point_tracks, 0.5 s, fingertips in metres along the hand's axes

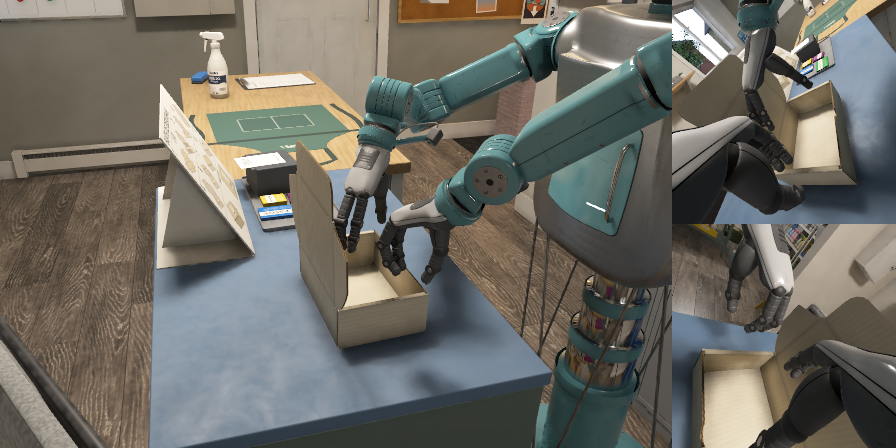R 50 11 949, 1 90 44, -51 38 -77, 96, tips 15 -11 123, 21 105 124, 4 104 125. L 113 67 841, -3 88 48, 79 32 -52, 30, tips 15 -24 124, 21 -69 126, 4 -69 125. Base. Camera 1430, 0 -89 -45
0: (366.2, 161.2, 0.896)
1: (380.5, 216.3, 0.994)
2: (347.5, 243.7, 0.904)
3 thumb: (0.015, -0.011, 0.123)
4 index: (0.021, 0.105, 0.124)
5 middle: (0.004, 0.104, 0.125)
10: (420.8, 195.0, 0.783)
11: (426.8, 274.5, 0.828)
12: (397.8, 262.4, 0.854)
13 thumb: (0.015, -0.024, 0.124)
14 index: (0.021, -0.069, 0.126)
15 middle: (0.004, -0.069, 0.125)
base: (0.000, 0.000, 0.000)

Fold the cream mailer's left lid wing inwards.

0: (364.9, 189.7, 0.918)
1: (379.1, 240.8, 1.016)
2: (346.7, 270.0, 0.927)
3 thumb: (0.015, -0.012, 0.123)
5 middle: (0.004, 0.106, 0.125)
10: (420.7, 195.2, 0.784)
11: (426.8, 274.6, 0.828)
12: (397.7, 262.5, 0.854)
13 thumb: (0.015, -0.025, 0.124)
